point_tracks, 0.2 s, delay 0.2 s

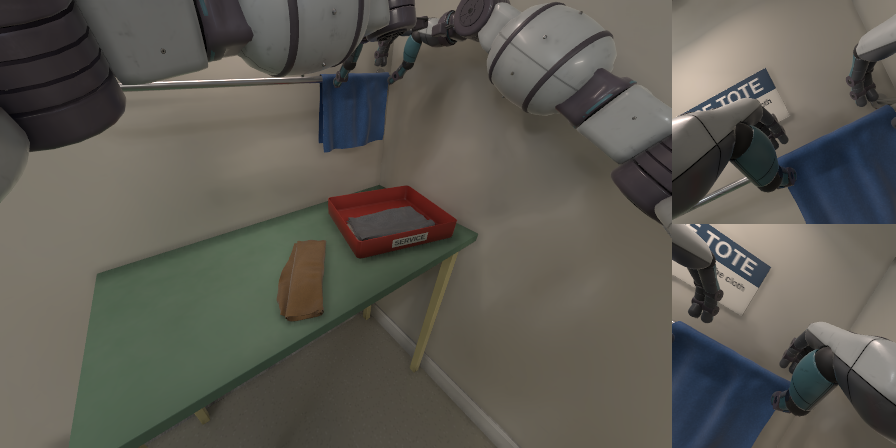R 146 -443 710, -39 37 84, -43 -88 18, 46, tips 22 25 153, 30 91 154, 6 91 154. L -9 -386 620, -26 31 91, 44 88 -18, 46, tips 21 -25 153, 30 -91 155, 6 -91 154. Base. Head -17 33. Camera 437, 0 -84 -54
0: (413.9, 23.8, 0.609)
1: (391.6, 76.6, 0.704)
2: (380.7, 58.8, 0.716)
3: (0.022, 0.025, 0.153)
4: (0.030, 0.091, 0.154)
5: (0.006, 0.091, 0.154)
10: (345.9, 16.4, 0.510)
11: (337.4, 78.3, 0.614)
12: (325.9, 57.9, 0.626)
13: (0.021, -0.025, 0.153)
14: (0.030, -0.091, 0.155)
15: (0.006, -0.091, 0.154)
base: (0.000, 0.000, 0.000)
head: (-0.297, 0.576)

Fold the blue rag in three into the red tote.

0: (409.0, 31.0, 0.623)
1: (386.9, 80.2, 0.720)
2: (378.0, 65.6, 0.730)
3: (0.022, 0.030, 0.153)
4: (0.030, 0.086, 0.154)
5: (0.006, 0.085, 0.154)
10: (343.5, 24.7, 0.525)
11: (334.5, 82.0, 0.630)
12: (325.3, 65.5, 0.639)
13: (0.021, -0.031, 0.153)
14: (0.030, -0.086, 0.154)
15: (0.006, -0.086, 0.154)
